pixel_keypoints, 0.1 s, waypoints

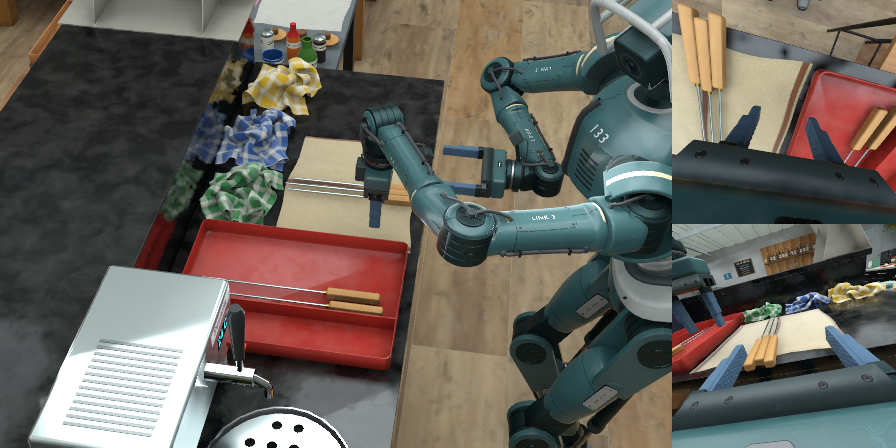R 231 -117 2082, -99 -11 10, 15 -66 73, 110. L 80 -29 1942, -2 74 67, -16 66 -73, 63. Base. Camera 1359, 1 -74 -67

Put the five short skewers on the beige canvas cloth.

R666424500 L523453463518548464525503465 B500500500
